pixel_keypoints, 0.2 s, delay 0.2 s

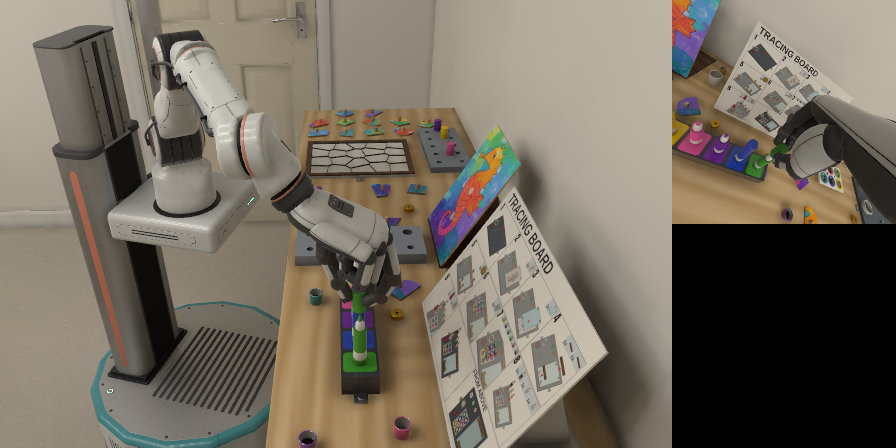R 34 106 943, 6 86 51, 99 1 -14, 12, tips 21 51 176, 34 84 178, 8 84 178, -14 61 79, -31 59 72. Base. Camera 766, -2 -86 -52

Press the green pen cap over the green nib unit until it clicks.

R518524514515619512527620513t505542480i496478491m499480490r500500501l501500501 B500500500
